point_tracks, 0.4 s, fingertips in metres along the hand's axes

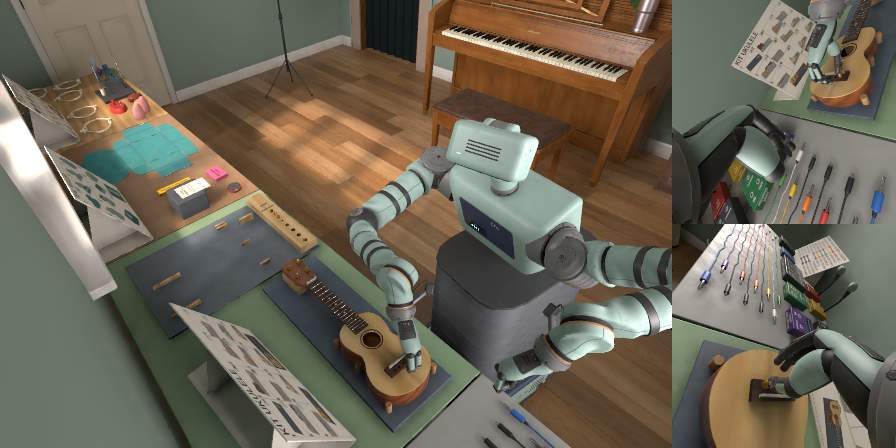R 170 311 989, 7 75 66, 12 65 -75, 16, tips 12 26 104, 20 54 105, 5 55 105. L 327 311 826, 7 75 66, 98 -18 10, 0, tips 18 -37 68, 15 -41 105, 5 -37 62. Base. Camera 1003, -7 -75 -66
0: (411.6, 328.0, 0.909)
1: (407.0, 351.5, 1.003)
2: (411.0, 365.6, 0.975)
3 thumb: (0.012, 0.026, 0.104)
4 index: (0.020, 0.054, 0.105)
5 middle: (0.005, 0.055, 0.105)
10: (519.0, 350.9, 0.747)
11: (510.6, 384.2, 0.827)
12: (500.7, 386.5, 0.825)
13 thumb: (0.018, -0.037, 0.068)
14 index: (0.015, -0.041, 0.105)
15 middle: (0.005, -0.037, 0.062)
base: (0.000, 0.000, 0.000)

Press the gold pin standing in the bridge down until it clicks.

0: (411.1, 331.3, 0.916)
1: (406.5, 353.8, 1.010)
2: (410.7, 369.2, 0.980)
3 thumb: (0.014, 0.022, 0.105)
10: (518.4, 351.7, 0.746)
11: (510.2, 385.0, 0.827)
12: (500.3, 387.2, 0.825)
13 thumb: (0.019, -0.037, 0.068)
14 index: (0.014, -0.041, 0.105)
base: (0.000, 0.000, -0.001)
